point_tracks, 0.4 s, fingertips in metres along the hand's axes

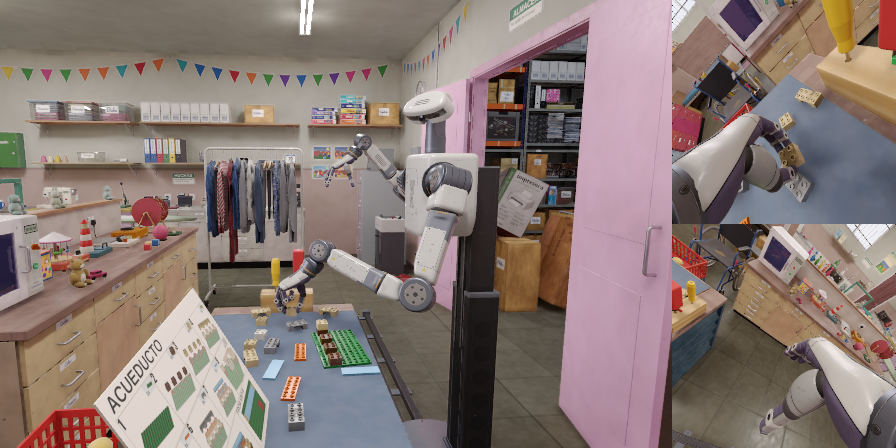R 18 -181 1875, 0 99 13, -100 1 -7, 96, tips 15 -12 123, 21 106 124, 4 106 125, -13 107 122, -28 104 102. L -145 275 1329, -1 99 13, 100 2 -6, 26, tips 15 -26 124, 24 -68 125, 5 -67 125, -10 -42 57, -22 -41 52. Base. Camera 522, 0 -99 -13
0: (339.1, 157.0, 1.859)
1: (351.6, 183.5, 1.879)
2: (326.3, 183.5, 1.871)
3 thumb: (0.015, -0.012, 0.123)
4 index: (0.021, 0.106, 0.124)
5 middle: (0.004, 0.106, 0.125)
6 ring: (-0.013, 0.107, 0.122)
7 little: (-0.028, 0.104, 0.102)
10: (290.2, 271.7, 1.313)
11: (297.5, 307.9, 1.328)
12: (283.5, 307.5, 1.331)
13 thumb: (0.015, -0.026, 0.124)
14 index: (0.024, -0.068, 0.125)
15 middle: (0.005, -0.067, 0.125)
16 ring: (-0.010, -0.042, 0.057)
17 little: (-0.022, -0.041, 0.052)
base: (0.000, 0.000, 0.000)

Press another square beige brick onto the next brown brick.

0: (339.2, 156.9, 1.859)
1: (351.7, 183.4, 1.879)
2: (326.4, 183.4, 1.871)
10: (305.9, 270.2, 1.242)
11: (311.1, 308.3, 1.258)
12: (300.9, 308.4, 1.257)
13 thumb: (0.018, -0.053, 0.114)
14 index: (0.022, -0.054, 0.121)
15 middle: (0.005, -0.053, 0.119)
17 little: (-0.021, -0.041, 0.052)
